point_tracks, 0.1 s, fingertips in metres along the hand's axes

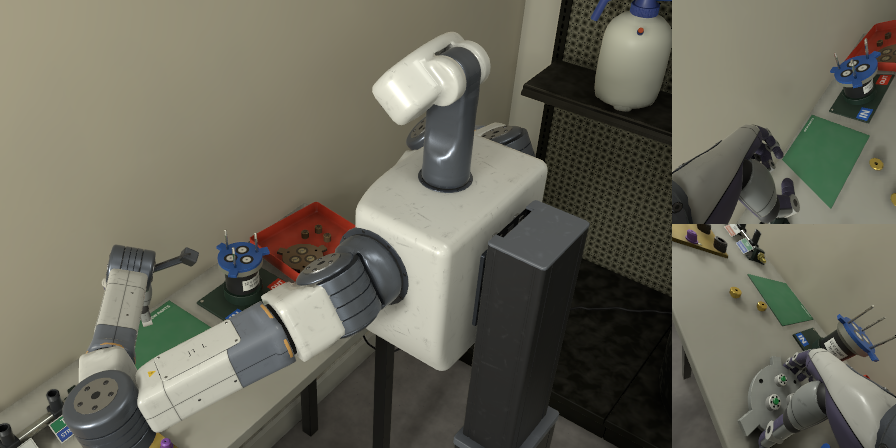R -61 219 1714, -1 79 61, -98 -12 14, 92, tips 15 -7 124, 21 99 125, 4 100 125, -13 94 121, -28 95 107. L -362 166 1510, 1 80 61, 43 55 -72, 18, tips 17 -24 106, 18 -70 108, 6 -44 74, -10 -40 66, -21 -39 60. Base. Camera 1227, -1 -80 -61
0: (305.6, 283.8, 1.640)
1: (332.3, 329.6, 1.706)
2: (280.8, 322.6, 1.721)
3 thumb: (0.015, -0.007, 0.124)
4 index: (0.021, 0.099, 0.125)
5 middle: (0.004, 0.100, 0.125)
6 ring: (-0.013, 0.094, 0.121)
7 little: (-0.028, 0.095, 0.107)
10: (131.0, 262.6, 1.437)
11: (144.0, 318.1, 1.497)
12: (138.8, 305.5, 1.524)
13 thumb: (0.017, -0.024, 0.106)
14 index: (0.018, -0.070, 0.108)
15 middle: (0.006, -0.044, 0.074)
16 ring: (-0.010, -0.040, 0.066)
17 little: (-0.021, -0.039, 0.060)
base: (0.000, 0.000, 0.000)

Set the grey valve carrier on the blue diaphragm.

0: (304.3, 274.4, 1.627)
1: (327.5, 320.4, 1.694)
2: (282.6, 314.3, 1.707)
3 thumb: (0.015, 0.019, 0.128)
4 index: (0.020, 0.082, 0.127)
5 middle: (0.004, 0.093, 0.126)
6 ring: (-0.013, 0.090, 0.121)
10: (131.1, 262.6, 1.438)
11: (144.1, 318.1, 1.497)
12: (138.9, 305.5, 1.524)
14 index: (0.018, -0.071, 0.108)
16 ring: (-0.010, -0.041, 0.065)
17 little: (-0.022, -0.039, 0.059)
